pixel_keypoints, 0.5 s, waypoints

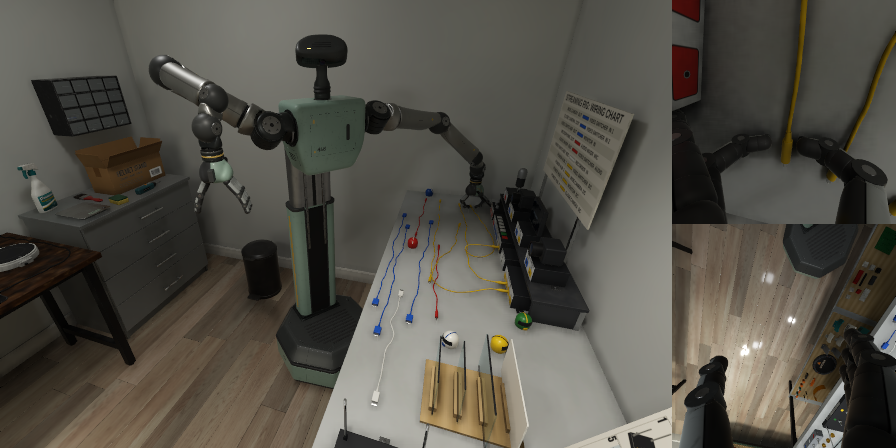R -340 -51 967, 2 88 47, 100 -6 8, 126, tips 0 -75 145, 23 74 147, 0 74 147, -23 74 147. L 754 -88 1778, 8 88 48, -99 3 10, 24, tips 0 22 128, 23 -103 129, 0 -20 131, -23 -103 129. Base. Camera 764, -2 -89 -46

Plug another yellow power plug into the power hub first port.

R379416500362475500411471500m500500500r500500500 L637446500631475500636476501t500495501i500500500m500506500r500500500 B500500500
